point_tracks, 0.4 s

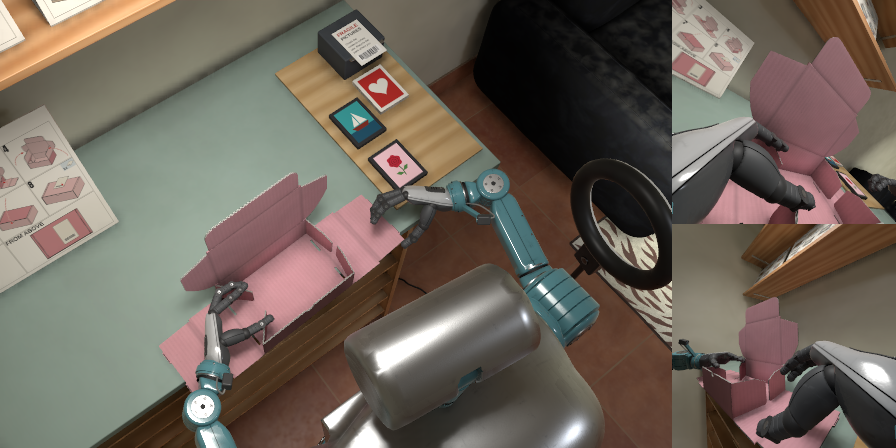R 113 12 1424, -64 73 23, -77 -60 -22, 68, tips 15 5 124, 21 89 125, 4 88 125. L -162 159 1355, 75 -49 45, 64 73 -26, 72, tips 19 -6 127, 21 -88 129, 11 -98 125. Base. Camera 2191, 3 -43 -90
0: (429.5, 185.4, 1.397)
1: (406.2, 241.8, 1.434)
2: (374.0, 216.1, 1.414)
3: (0.015, 0.005, 0.124)
4: (0.021, 0.089, 0.125)
5: (0.004, 0.088, 0.125)
10: (201.2, 339.4, 1.302)
11: (266.7, 322.4, 1.343)
12: (238.1, 286.7, 1.367)
13: (0.019, -0.006, 0.127)
14: (0.021, -0.088, 0.129)
15: (0.011, -0.098, 0.125)
base: (0.000, 0.000, 0.000)

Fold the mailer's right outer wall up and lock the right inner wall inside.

0: (462.1, 244.6, 1.407)
1: (427.1, 272.6, 1.504)
2: (399.6, 251.0, 1.446)
3: (0.015, -0.002, 0.124)
4: (0.021, 0.096, 0.126)
5: (0.004, 0.096, 0.125)
10: (201.4, 340.7, 1.310)
11: (266.7, 324.0, 1.350)
12: (238.4, 288.9, 1.377)
13: (0.015, -0.005, 0.126)
14: (0.021, -0.094, 0.127)
15: (0.005, -0.096, 0.126)
